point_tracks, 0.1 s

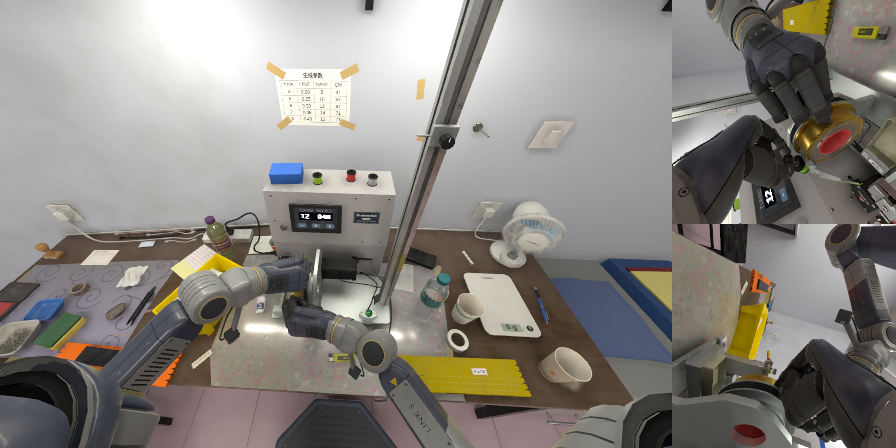R -102 200 576, -37 -35 86, -93 15 -34, 0, tips 21 44 80, 18 42 122, 6 43 75, -10 40 66, -22 39 59. L -99 112 581, 5 -19 98, -99 -12 2, 4, tips 12 -33 125, 18 -59 125, 6 -45 70, -10 -42 62, -21 -40 56. Base. Head 3 46. Camera 1504, 0 -70 -71
0: (308.1, 337.6, 0.473)
1: (299.3, 299.8, 0.580)
2: (291.6, 301.9, 0.573)
3: (0.021, 0.044, 0.080)
4: (0.018, 0.042, 0.122)
5: (0.006, 0.043, 0.075)
6: (-0.010, 0.040, 0.066)
7: (-0.022, 0.039, 0.059)
10: (284.2, 288.0, 0.464)
11: (292.2, 265.7, 0.582)
12: (301.2, 266.9, 0.581)
13: (0.012, -0.033, 0.125)
14: (0.018, -0.059, 0.125)
15: (0.006, -0.045, 0.070)
16: (-0.010, -0.042, 0.062)
17: (-0.021, -0.040, 0.056)
base: (0.000, 0.000, 0.000)
head: (0.050, 0.799)

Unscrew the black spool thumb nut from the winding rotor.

0: (309.9, 331.8, 0.485)
1: (301.9, 295.3, 0.592)
2: (294.3, 297.1, 0.586)
4: (0.020, 0.035, 0.119)
6: (-0.010, 0.040, 0.067)
10: (284.5, 287.4, 0.466)
11: (293.1, 265.5, 0.584)
12: (300.7, 266.5, 0.583)
13: (0.018, -0.045, 0.121)
14: (0.018, -0.048, 0.121)
17: (-0.021, -0.041, 0.056)
head: (0.052, 0.799)
